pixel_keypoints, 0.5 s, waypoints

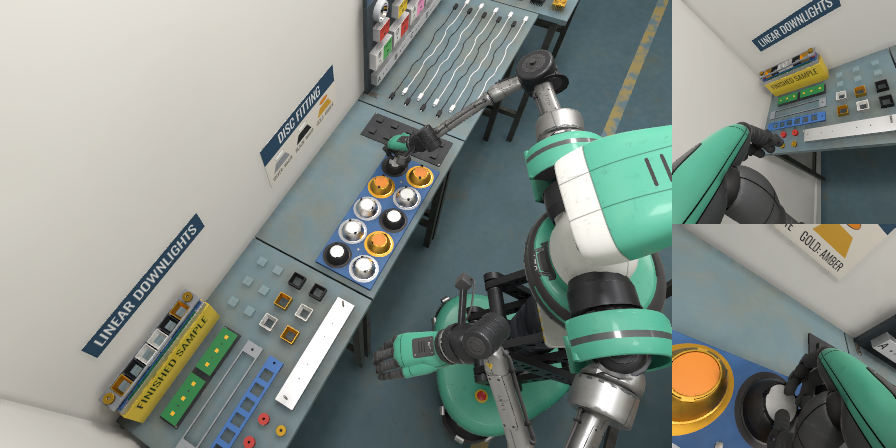R 203 -209 1584, 7 49 87, -70 -60 39, 7, tips 17 31 105, 18 63 106, 6 43 74, -11 40 66, -22 39 60. L 144 259 916, 7 49 87, 100 -2 -7, 96, tips 15 12 123, 21 -106 124, 4 -106 125, -13 -107 122, -28 -104 102. Base. Camera 1318, -7 -49 -87

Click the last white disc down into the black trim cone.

R560379513563417511555408513t501500500i500501501m500500497r501501497l501500498 L578672500603698500544698500 B500500500
